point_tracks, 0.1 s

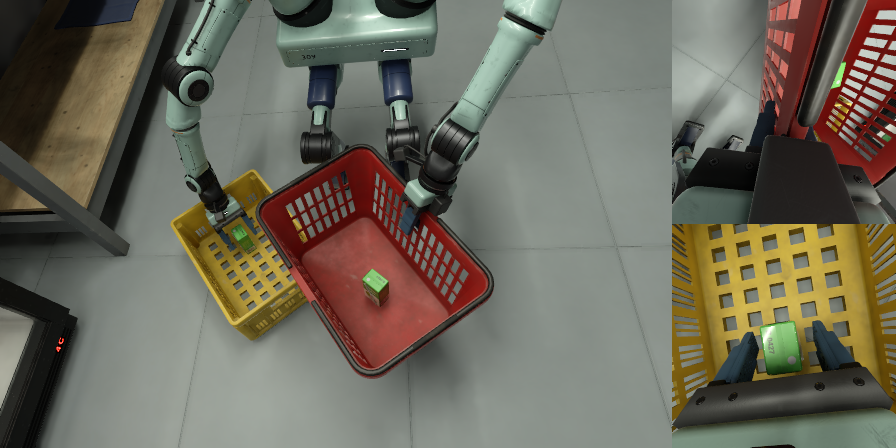R -286 42 1296, 41 75 52, -80 57 -19, 70. L 162 1 900, -20 65 74, -82 30 -49, 24. Camera 1191, -13 -48 -87
0: (219.7, 206.6, 1.233)
1: (253.6, 228.4, 1.305)
2: (228.7, 245.4, 1.287)
10: (432.2, 183.0, 0.812)
11: (403.7, 226.8, 0.889)
12: (419.1, 220.4, 0.911)

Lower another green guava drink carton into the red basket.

0: (221.3, 208.8, 1.240)
1: (254.9, 230.5, 1.311)
2: (230.0, 247.4, 1.294)
10: (433.4, 181.6, 0.812)
11: (407.9, 224.4, 0.893)
12: (414.7, 221.8, 0.903)
